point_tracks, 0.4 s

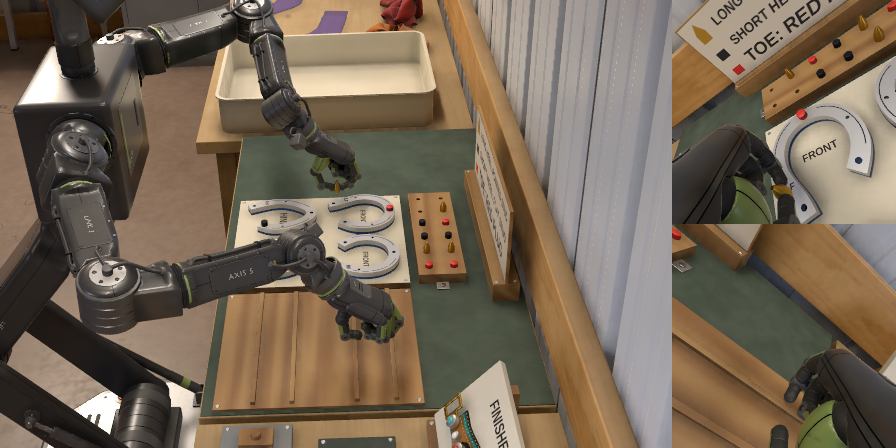R 57 195 1593, 5 85 53, 100 -5 -1, 13, tips 18 27 106, 18 67 108, 6 44 74, -10 40 66, -21 39 59. L 4 -70 2017, 4 85 53, -99 12 -12, 2, tips 18 -34 106, 18 -58 109, 7 -45 63, -10 -43 56, -22 -42 51. Base. Camera 1076, -4 -84 -54
0: (367.2, 281.7, 1.530)
1: (359.2, 340.7, 1.594)
2: (379.1, 339.8, 1.593)
3: (0.018, 0.027, 0.106)
4: (0.018, 0.067, 0.108)
5: (0.006, 0.044, 0.074)
6: (-0.010, 0.040, 0.066)
7: (-0.021, 0.039, 0.059)
10: (334.6, 139.0, 1.953)
11: (331.5, 190.3, 2.016)
12: (342.0, 189.1, 2.018)
13: (0.018, -0.034, 0.106)
14: (0.018, -0.058, 0.109)
15: (0.007, -0.045, 0.063)
16: (-0.010, -0.043, 0.056)
17: (-0.022, -0.042, 0.051)
base: (0.000, 0.000, 0.000)

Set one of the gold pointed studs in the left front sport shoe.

0: (367.5, 281.9, 1.530)
1: (359.7, 340.8, 1.594)
2: (379.1, 340.0, 1.593)
4: (0.018, 0.066, 0.108)
5: (0.006, 0.043, 0.074)
7: (-0.021, 0.039, 0.060)
10: (330.8, 147.3, 1.966)
11: (327.9, 198.0, 2.028)
12: (337.2, 197.0, 2.031)
13: (0.019, -0.049, 0.098)
14: (0.022, -0.041, 0.097)
15: (0.007, -0.044, 0.063)
16: (-0.011, -0.042, 0.056)
17: (-0.021, -0.041, 0.051)
